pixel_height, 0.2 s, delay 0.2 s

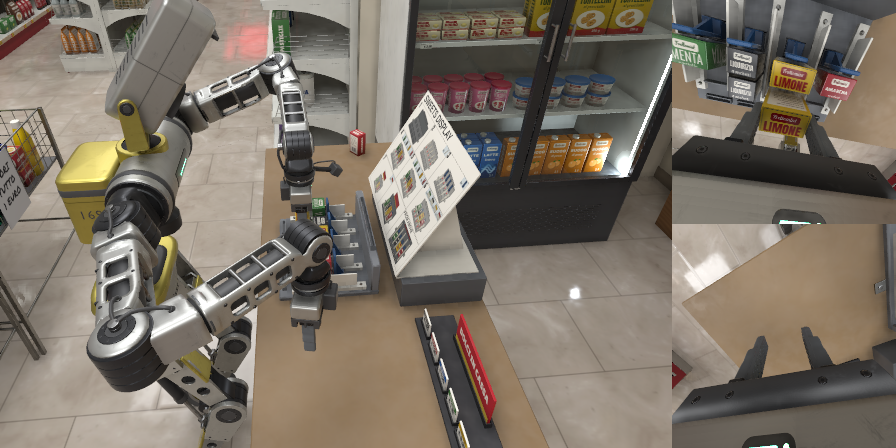R -48 692 582, 0 100 0, 13 0 99, 48. L -86 708 928, 0 100 0, 9 0 -100, 57. Base. Camera 844, -1 61 79, 100 1 0

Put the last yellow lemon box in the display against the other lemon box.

R312331152 L302230113500500500494 B500500500
